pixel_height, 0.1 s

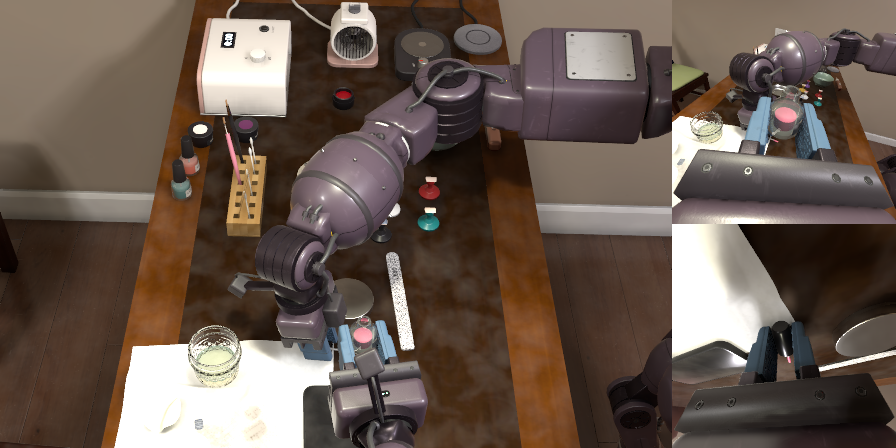R 0 1028 726, 22 97 -5, 23 -1 97, 20. L 47 830 590, -18 0 98, 98 2 18, 30. Camera 1047, 2 73 68, 100 -2 0

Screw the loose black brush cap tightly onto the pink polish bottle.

R319336034500500500480 L362340217500500500470
